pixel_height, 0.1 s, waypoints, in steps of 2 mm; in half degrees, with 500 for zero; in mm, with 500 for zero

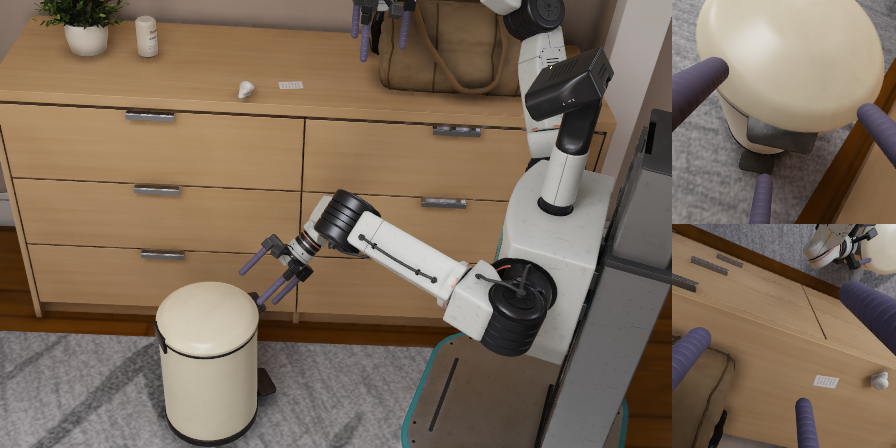R 136 819 1678, 0 100 0, -36 0 -93, 116. L -101 1410 1492, -67 66 -35, -69 -37 62, 116. Camera 1810, 4 62 78, 100 -6 0

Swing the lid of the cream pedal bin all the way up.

R373044496500500500500 L255293195
